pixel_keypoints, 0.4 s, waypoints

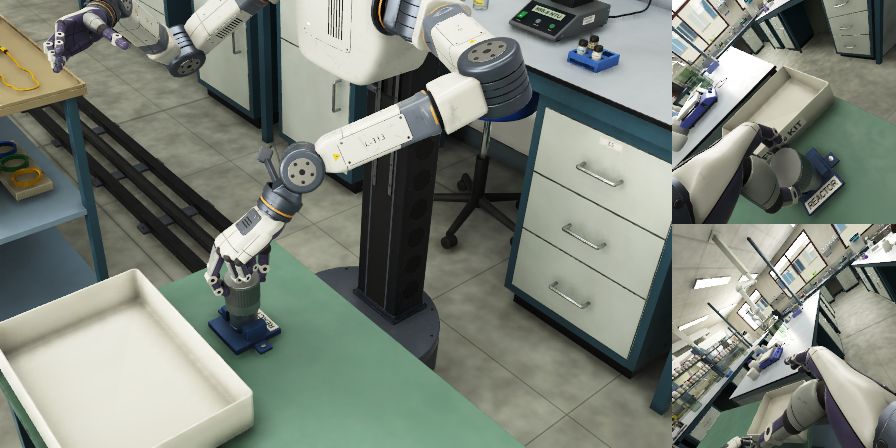R -433 -311 1381, 53 61 -59, -83 24 -50, 96, tips 15 -12 123, 21 106 124, 4 106 125, -13 107 122, -28 104 102. L -154 92 1269, -2 82 57, 88 -26 39, 50, tips 14 -14 124, 24 -78 125, 6 -79 125, -10 -43 56, -22 -42 51. Camera 1710, 2 -82 -57

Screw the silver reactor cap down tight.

R234191500 L401490500422582489388581510t503463490i497518497m500519494r500500500l500500500
